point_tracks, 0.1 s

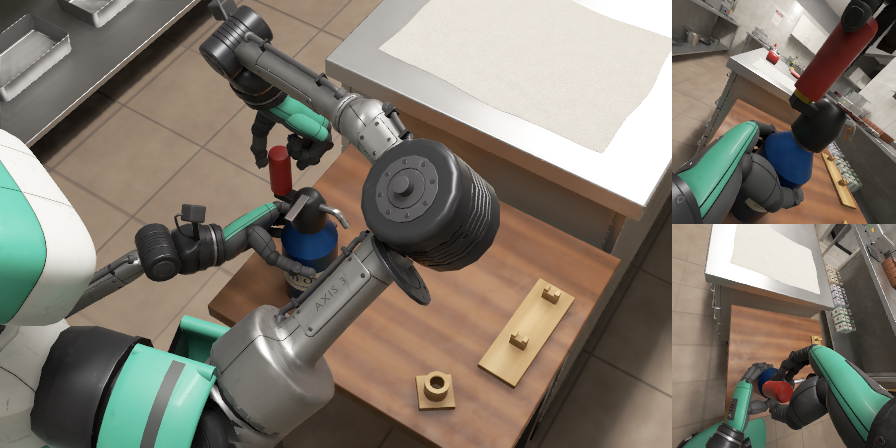R -69 -86 1150, -26 67 70, 90 -9 43, 37, tips 15 20 124, 24 72 125, 6 73 125, -10 41 63, -22 40 56. L -27 35 1265, 90 43 7, -32 76 -57, 68, tips 16 -6 124, 22 -88 125, 5 -90 125, -12 -91 121, -27 -91 109. Camera 1135, 0 -60 -80
0: (303.2, 83.9, 1.067)
1: (260.6, 157.7, 1.138)
2: (301.5, 155.0, 1.163)
3: (0.015, 0.020, 0.124)
4: (0.024, 0.072, 0.125)
5: (0.006, 0.073, 0.125)
6: (-0.010, 0.041, 0.063)
7: (-0.022, 0.040, 0.056)
10: (238.7, 211.4, 1.257)
11: (305.1, 272.4, 1.240)
12: (325.7, 224.3, 1.290)
13: (0.016, -0.006, 0.124)
14: (0.022, -0.088, 0.125)
15: (0.005, -0.090, 0.125)
16: (-0.012, -0.091, 0.121)
17: (-0.027, -0.091, 0.109)

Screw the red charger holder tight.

0: (296.6, 74.7, 1.078)
1: (266.0, 163.2, 1.132)
2: (294.9, 148.7, 1.171)
3: (0.015, 0.021, 0.124)
4: (0.024, 0.071, 0.125)
6: (-0.010, 0.040, 0.065)
7: (-0.022, 0.040, 0.058)
10: (239.1, 211.6, 1.258)
11: (307.1, 268.4, 1.245)
12: (324.3, 228.8, 1.287)
13: (0.018, -0.055, 0.112)
14: (0.020, -0.061, 0.123)
15: (0.005, -0.075, 0.123)
16: (-0.012, -0.083, 0.121)
17: (-0.027, -0.089, 0.109)
